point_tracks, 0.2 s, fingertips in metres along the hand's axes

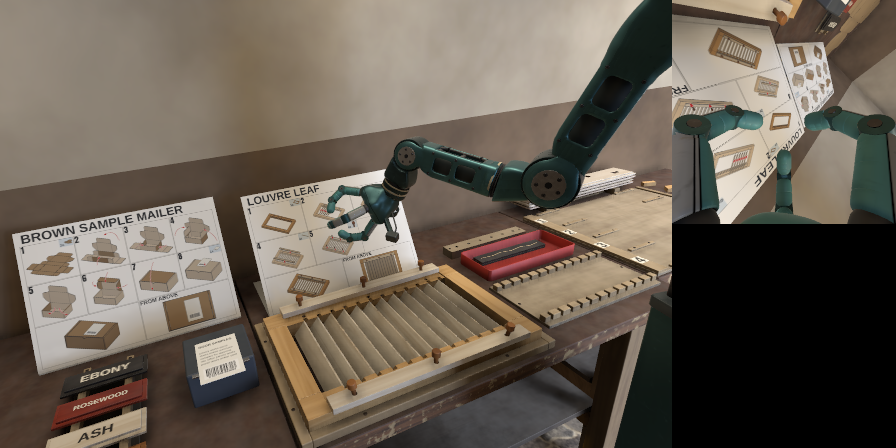R -9 0 941, -88 41 25, -48 -71 -52, 52, tips 0 -35 139, 29 17 139, -30 17 139. Base. Camera 1369, -8 -92 -38
0: (378.3, 200.7, 0.911)
1: (338.5, 233.8, 0.959)
2: (323.3, 211.5, 0.922)
3 thumb: (0.000, -0.035, 0.139)
4 index: (0.029, 0.017, 0.139)
5 middle: (-0.030, 0.017, 0.139)
base: (0.000, 0.000, 0.000)

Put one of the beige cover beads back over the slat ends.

0: (372.4, 206.8, 0.911)
1: (338.1, 245.8, 0.956)
2: (322.8, 233.3, 0.900)
3 thumb: (0.000, -0.034, 0.139)
4 index: (0.030, 0.017, 0.138)
